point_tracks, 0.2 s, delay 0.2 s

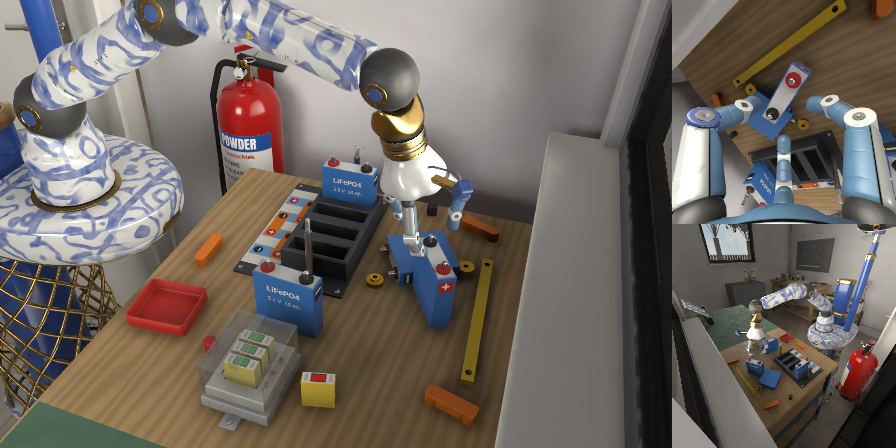R 133 10 871, 28 73 62, -94 33 4, 58, tips 0 -37 146, 32 19 146, -32 19 147. Base. Camera 692, 0 -80 -61
0: (409.5, 165.2, 0.797)
1: (451.3, 221.2, 0.870)
2: (400.7, 238.7, 0.873)
3: (0.000, -0.037, 0.146)
4: (0.032, 0.019, 0.146)
5: (-0.032, 0.019, 0.147)
base: (0.000, 0.000, 0.000)

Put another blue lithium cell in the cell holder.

0: (411.6, 198.1, 0.830)
1: (454.1, 248.6, 0.903)
2: (401.7, 266.9, 0.906)
3: (0.000, -0.039, 0.146)
4: (0.034, 0.020, 0.146)
5: (-0.034, 0.020, 0.147)
